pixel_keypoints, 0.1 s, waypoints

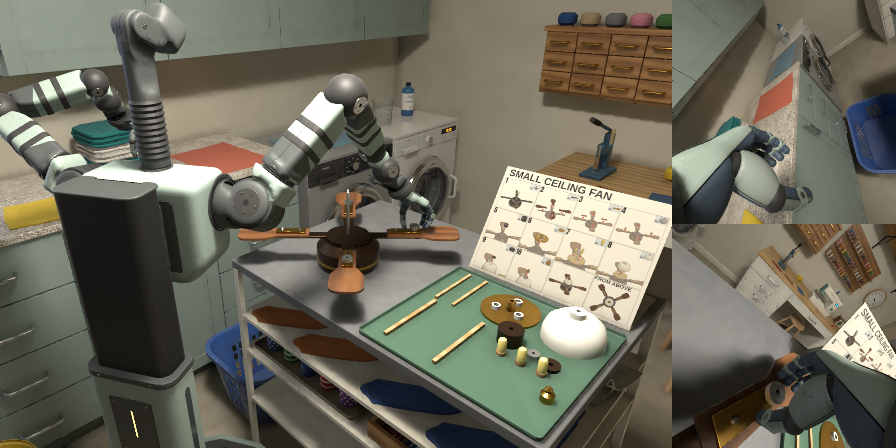R 217 1 1404, 2 91 41, 93 -16 32, 44, tips 13 11 105, 18 68 105, 3 68 105, -11 68 102. L -588 -216 1513, 2 91 42, -12 42 -90, 48, tips 13 -9 104, 17 -70 106, 4 -70 105, -10 -71 103. Base. Camera 712, -1 -91 -42

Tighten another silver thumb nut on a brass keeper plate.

R578439501571506488581492513t500500500i500500500m500500500r500500500 L298332500298398497311386503t500501500i501500499m500499501r500500500 B500500500
